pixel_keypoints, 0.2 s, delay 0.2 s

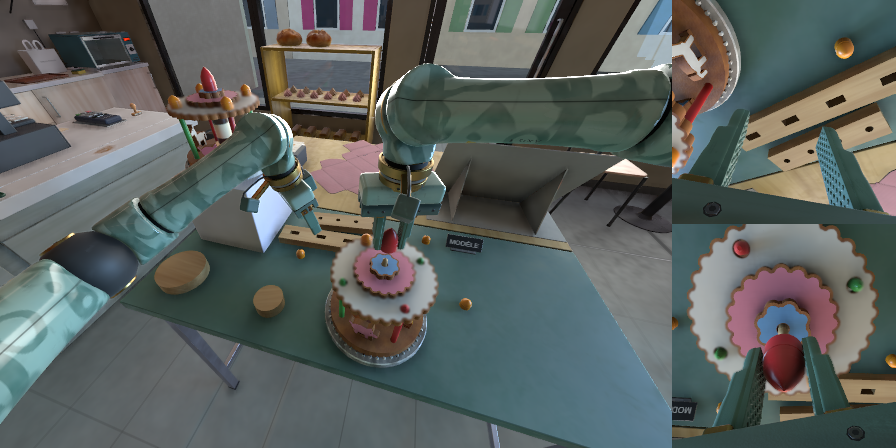R 91 29 409, 0 75 66, -100 3 -3, 29. L -61 -8 541, 25 61 75, -53 -56 64, 53. Base. Head 0 41. Camera 536, 0 -75 -66

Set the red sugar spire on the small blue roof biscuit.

R564432500565523500539525500 L445476632455510608473527640 B500500500
